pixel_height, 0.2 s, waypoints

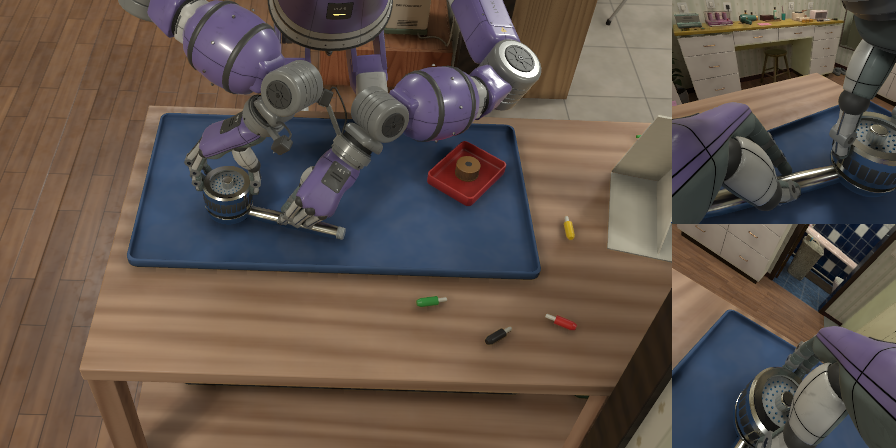R -145 924 893, 0 100 0, -99 0 12, 71, tips 16 5 125, 21 91 125, 4 91 125, -12 85 121. L -53 962 867, -54 83 14, 26 1 97, 2, tips 16 -34 125, 16 -58 125, 6 -44 65, -10 -42 58. Base. Camera 998, 2 75 66, 100 -3 0

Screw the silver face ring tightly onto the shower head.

R226185072500555500485t500528497i499482500m500489499r500498500 L285217026501500499498t497492498i501507498m500500501r500500500 B500500500
